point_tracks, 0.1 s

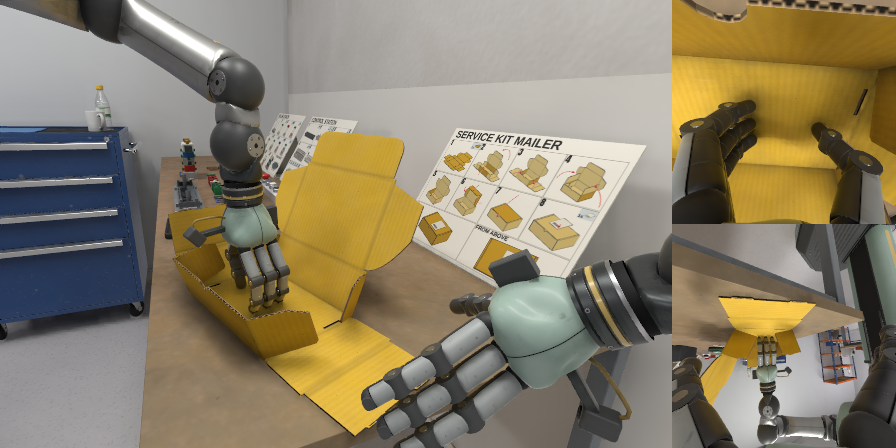R 85 126 358, -69 43 58, -53 26 -81, 126, tips 0 -99 128, 23 101 130, 0 102 130, -23 102 129. L -136 107 601, 2 95 32, -67 -23 71, 64, tips 0 41 145, 23 -40 146, 0 -40 147, -23 -40 147. Base. Camera 310, 3 -95 -31
0: (549.0, 318.9, 0.288)
1: (443.4, 317.7, 0.417)
2: (392.3, 401.2, 0.298)
3: (0.000, -0.099, 0.128)
4: (0.023, 0.101, 0.130)
5: (0.000, 0.102, 0.130)
6: (-0.023, 0.102, 0.129)
10: (244.8, 218.4, 0.562)
11: (239.6, 279.3, 0.631)
12: (265.7, 297.5, 0.571)
13: (0.000, 0.041, 0.145)
14: (0.023, -0.040, 0.146)
15: (0.000, -0.040, 0.147)
16: (-0.023, -0.040, 0.147)
base: (0.000, 0.000, 0.000)

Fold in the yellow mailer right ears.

0: (549.6, 319.4, 0.289)
1: (444.1, 318.2, 0.418)
2: (393.5, 401.2, 0.300)
3: (0.000, -0.104, 0.124)
4: (0.023, 0.102, 0.129)
5: (0.000, 0.103, 0.129)
6: (-0.023, 0.103, 0.129)
10: (244.1, 228.9, 0.566)
11: (238.4, 286.6, 0.639)
12: (266.9, 307.7, 0.575)
13: (0.000, 0.049, 0.145)
14: (0.023, -0.063, 0.147)
